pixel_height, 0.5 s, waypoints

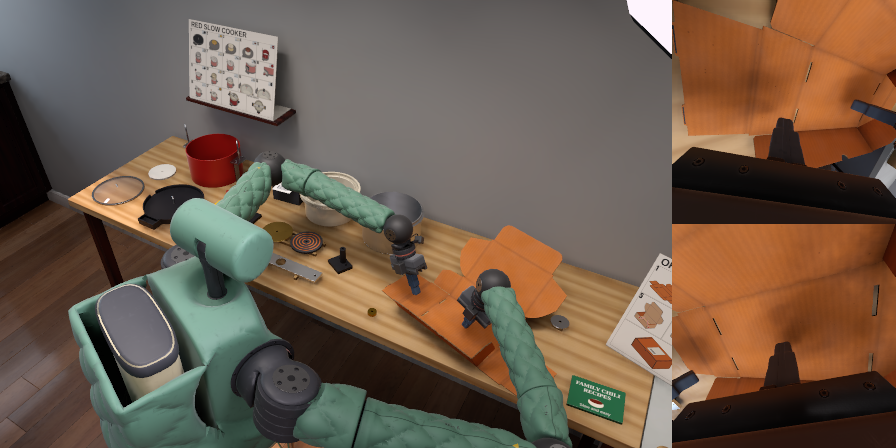R 357 1254 1119, -18 96 22, 61 29 -74, 0. L 218 1231 1237, 27 90 -33, 57 -43 -70, 0. Base. Camera 1289, -1 62 79, 100 2 0

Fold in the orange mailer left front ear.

R463328009501500501500 L385295048504500503500 B500500500
